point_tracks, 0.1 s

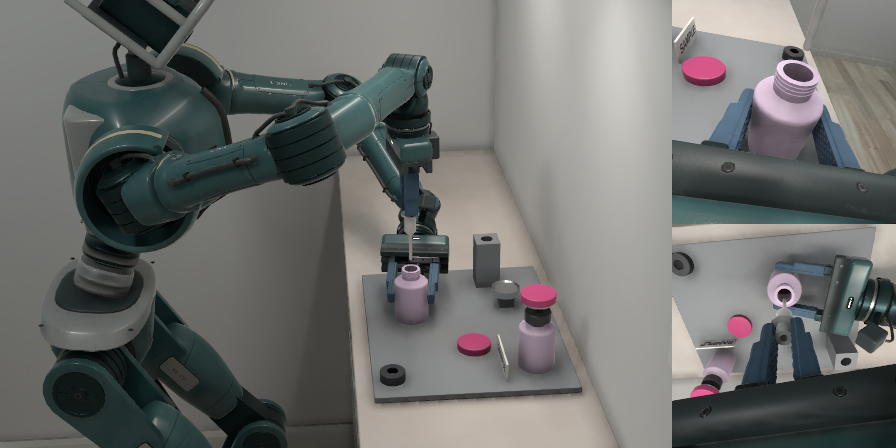R 114 -29 1729, 5 90 42, -18 -41 89, 14. L 120 112 1792, -12 65 -75, -99 -2 14, 53. Base. Camera 928, -4 -90 -43
0: (407.0, 131.2, 1.678)
1: (411.3, 208.5, 1.713)
2: (406.1, 199.9, 1.744)
10: (415.1, 243.1, 1.882)
11: (387.5, 292.2, 1.797)
12: (433.1, 293.6, 1.787)
base: (0.000, 0.000, 0.000)

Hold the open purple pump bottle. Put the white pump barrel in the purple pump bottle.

0: (407.1, 131.8, 1.678)
1: (410.2, 207.4, 1.720)
2: (407.1, 202.2, 1.738)
10: (415.1, 243.1, 1.882)
11: (390.4, 292.3, 1.796)
12: (430.1, 293.5, 1.788)
